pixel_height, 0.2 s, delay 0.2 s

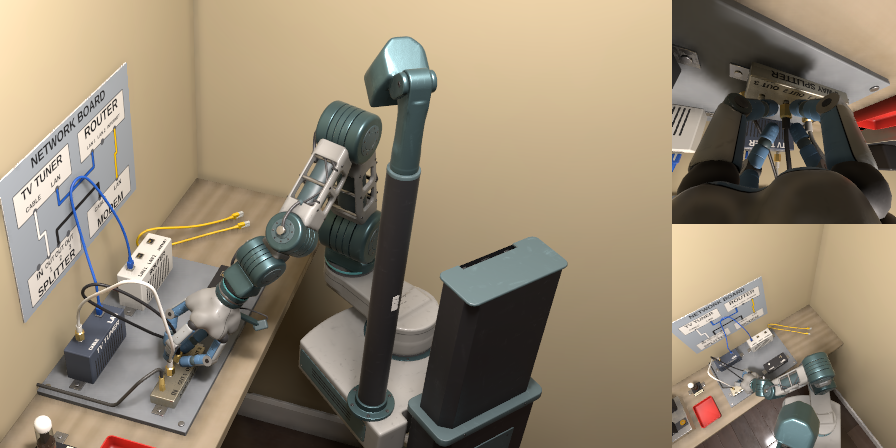R -211 1245 1207, -58 81 -8, -46 -41 -79, 29, tips 0 -24 158, 23 0 158, 0 25 158, -24 0 158. Base. Camera 1312, 4 61 79, 100 -7 0

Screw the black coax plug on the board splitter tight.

R178349067499414499501t500501500i500500500m500502501r500500500 B500500500
